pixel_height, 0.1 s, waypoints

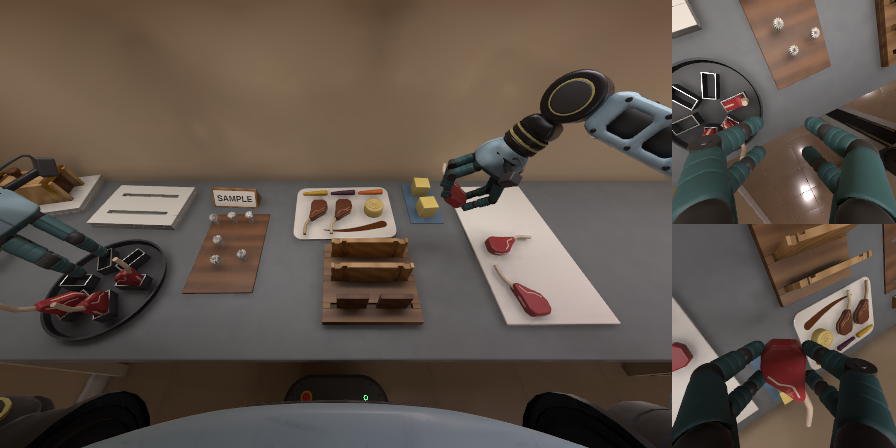R 267 347 358, -36 93 8, -86 -36 36, 37, tips 19 -27 131, 19 26 130, -19 30 131, -19 -27 131. L -410 310 181, 21 98 -2, 90 -20 -39, 42, tips 19 29 131, 19 -29 131, -19 -29 131, -19 29 131. Base. Head 0 52. Camera 530, 0 78 62, 100 0 0

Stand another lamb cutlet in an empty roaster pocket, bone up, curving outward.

R442195192516466509486t500508498i500488497m500486497r500513497 L109241238500500498499t500500500i500500500m500500500r500500500 B500500500 E501500
